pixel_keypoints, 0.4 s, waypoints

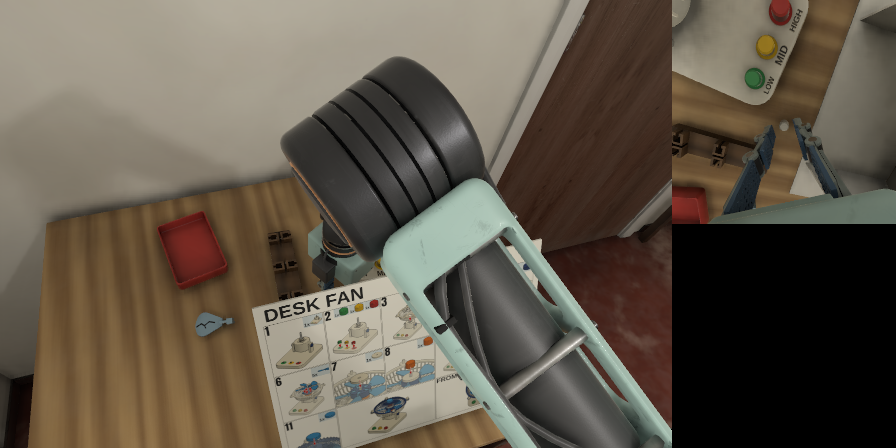R 1 132 850, -5 59 80, 73 57 -38, 34. Base. Camera 807, 4 -58 -81

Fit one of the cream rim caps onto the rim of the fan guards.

R502563516490600514509624517 B500500500
